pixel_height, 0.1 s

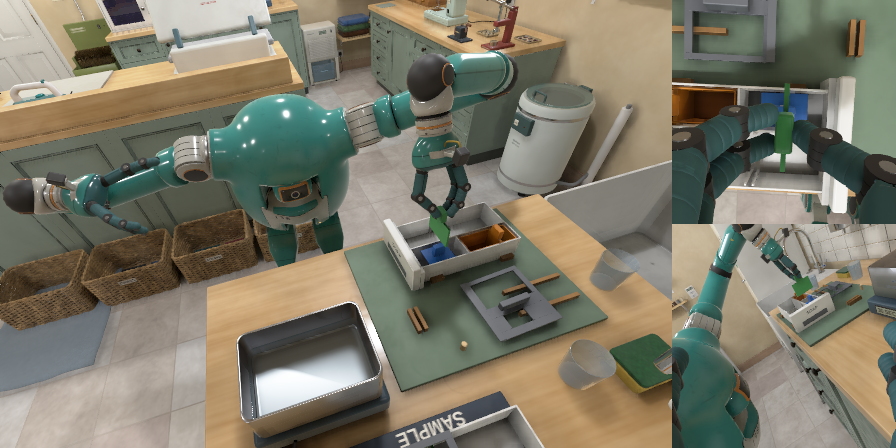R -417 360 495, 100 7 0, -3 41 -91, 126, tips 0 -75 146, 12 74 147, -12 74 147. L 163 422 456, 13 94 -33, -96 4 -28, 7, tips 0 12 144, 12 -11 145, -12 -11 146. Base. Camera 598, -7 69 72, 100 10 0

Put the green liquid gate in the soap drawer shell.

R143193238 L445195172501499499493t500485493i500511495m500512494 B500500500
